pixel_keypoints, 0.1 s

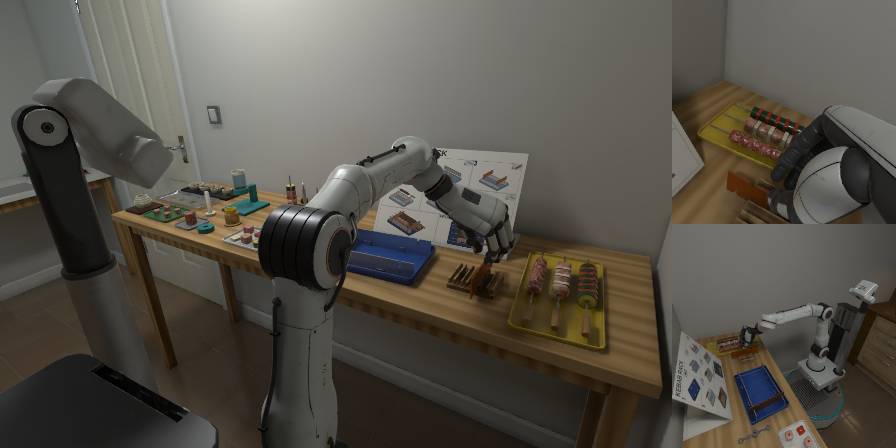R 354 55 918, 29 76 59, 86 8 -51, 9, tips 21 52 176, 30 82 178, 6 82 178, -18 82 172, -39 85 155. Base. Camera 529, -7 -92 -38

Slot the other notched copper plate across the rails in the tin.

R643477502639534503655537499t500501500r500500500 B500500500
